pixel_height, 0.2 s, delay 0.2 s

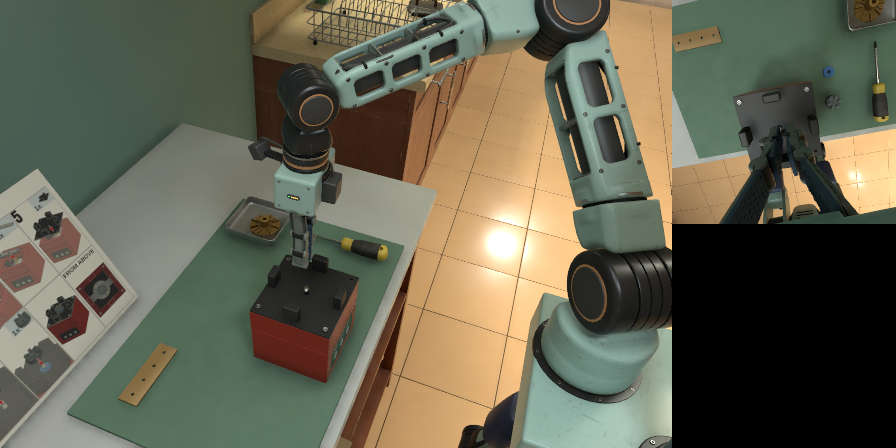R -24 633 632, -2 100 0, 29 0 96, 7. Base. Camera 855, 3 67 74, 100 -5 0

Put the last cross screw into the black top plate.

R352258194500457498493
